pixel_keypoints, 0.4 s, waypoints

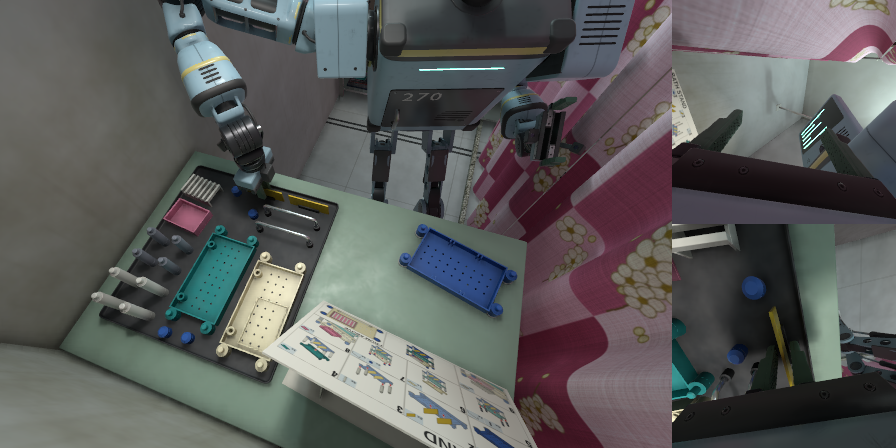R -195 -90 851, 3 45 89, 33 -85 42, 18. L 480 -197 665, -28 12 -95, 8 -99 -15, 110. Base. Camera 741, -3 -46 -89

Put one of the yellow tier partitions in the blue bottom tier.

R416407500425453504429444496
